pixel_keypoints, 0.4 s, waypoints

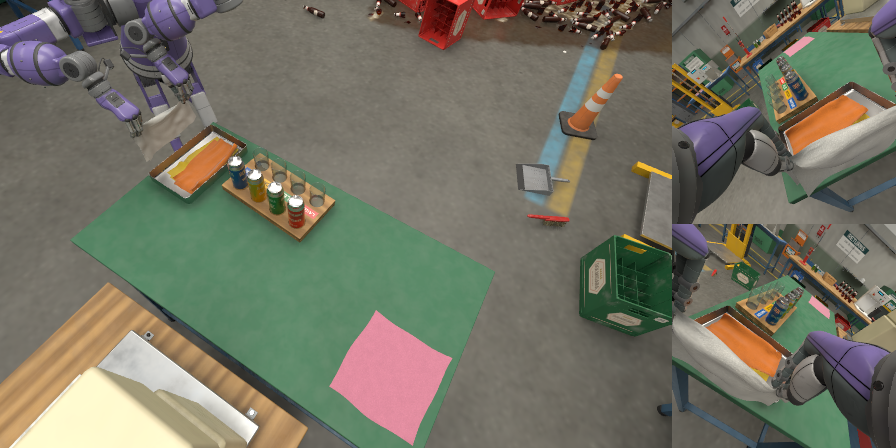R -638 -304 1151, -7 53 84, 87 45 -21, 0, tips 12 38 124, 24 44 123, 3 49 126, -12 47 121. L -537 -436 1240, -5 53 84, -86 -45 23, 0, tips 15 -40 125, 18 -53 126, 3 -47 125, -13 -46 122. Base. Camera 1035, 6 -53 -85

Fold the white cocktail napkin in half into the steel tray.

R291327530305369527309371527t506520492i496492496m501492496r500500500 L337280528t502475489i501517494m501505497r500499500 B500500500
